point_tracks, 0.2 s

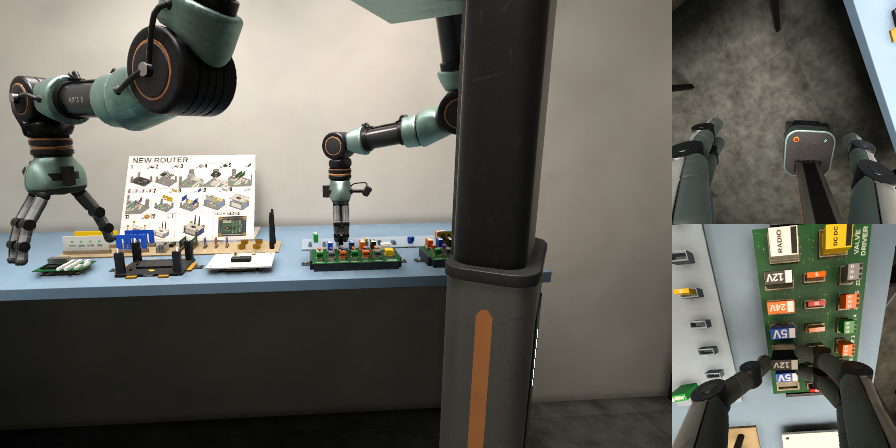R 13 27 1109, 2 98 21, 3 21 -98, 24, tips 0 -21 145, 12 20 146, -12 20 146. L -457 34 701, 1 98 21, 49 -19 85, 126, tips 0 75 145, 12 -74 147, -12 -74 147. Base. Camera 334, -1 -98 -21
0: (339.1, 188.8, 1.083)
1: (339.4, 231.3, 1.130)
2: (340.1, 235.2, 1.088)
3: (0.000, -0.021, 0.145)
4: (0.012, 0.020, 0.146)
5: (-0.012, 0.020, 0.146)
10: (55.1, 172.1, 0.676)
11: (107.3, 233.8, 0.764)
12: (17.0, 253.9, 0.639)
13: (0.000, 0.075, 0.145)
14: (0.012, -0.074, 0.147)
15: (-0.012, -0.074, 0.147)
base: (0.000, 0.000, 0.000)

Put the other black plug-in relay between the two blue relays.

0: (339.1, 191.0, 1.084)
1: (339.4, 234.1, 1.124)
2: (340.1, 236.6, 1.096)
3: (0.000, -0.018, 0.144)
4: (0.012, 0.017, 0.145)
5: (-0.012, 0.018, 0.146)
10: (55.1, 172.1, 0.676)
11: (107.3, 233.7, 0.764)
12: (17.1, 253.9, 0.639)
